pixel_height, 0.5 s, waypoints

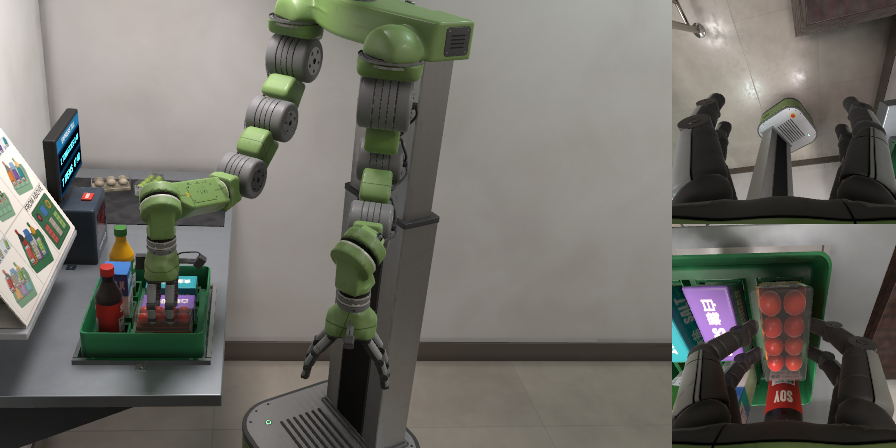R -302 877 1324, 0 100 0, 11 0 -99, 51, tips 18 -34 146, 18 33 147, -18 33 146, -18 -34 146. L 85 843 1106, 0 100 0, -99 0 11, 126, tips 18 74 147, 18 -74 147, -18 -74 147, -18 74 147. Base. Camera 968, 3 44 90, 100 -8 0

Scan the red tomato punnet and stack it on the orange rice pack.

R162309091500500500494t500499500i500499500m500499500r500501500 L345371125 B500500500
